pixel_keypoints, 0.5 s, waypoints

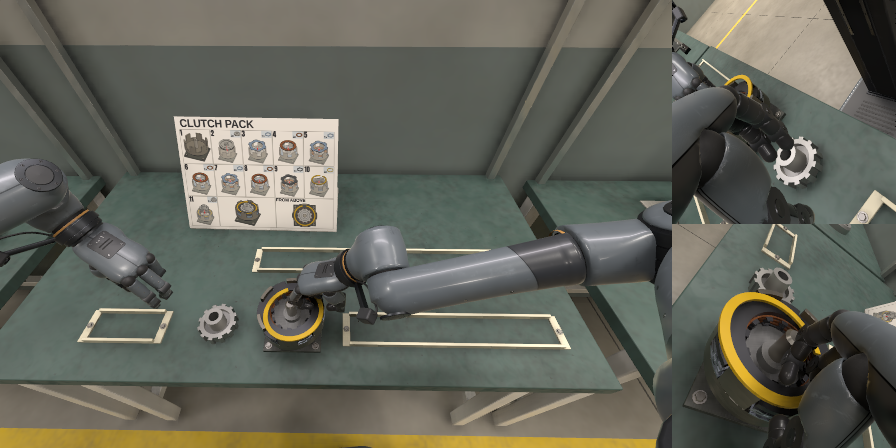R -37 168 596, -1 68 74, -97 -18 15, 15, tips 16 21 109, 25 61 107, 6 45 68, -13 41 61. L -356 125 539, 0 67 75, -93 -27 24, 51, tips 17 -13 123, 27 -81 125, 6 -81 124, -13 -40 67. Base. Camera 632, 0 -67 -74

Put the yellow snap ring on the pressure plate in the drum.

R477573499487624500474619498t500506499i501505501m500499506r500499505 L269543500291590500324610498t500500500i500501500m500500500r500500499
